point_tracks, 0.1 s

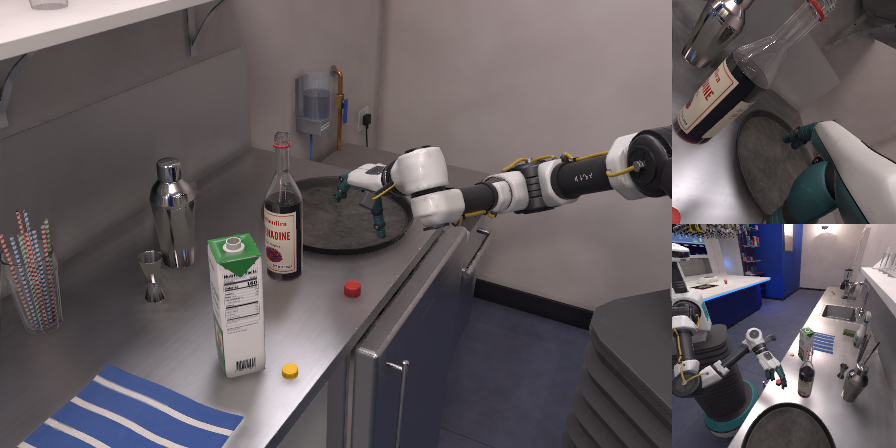R 47 -21 1280, -8 64 76, -65 -62 45, 96, tips 15 -12 123, 24 105 124, 6 106 125, -10 40 66, -21 39 60. Camera 746, 2 -87 -49
0: (366.9, 168.2, 1.189)
1: (379.9, 231.1, 1.254)
2: (339.8, 194.3, 1.306)
3: (0.015, -0.012, 0.123)
4: (0.024, 0.105, 0.124)
5: (0.006, 0.106, 0.125)
6: (-0.010, 0.040, 0.066)
7: (-0.021, 0.039, 0.060)

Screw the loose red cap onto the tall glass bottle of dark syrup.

0: (364.1, 180.0, 1.190)
1: (377.6, 246.3, 1.241)
2: (337.7, 212.0, 1.302)
5: (0.005, 0.106, 0.125)
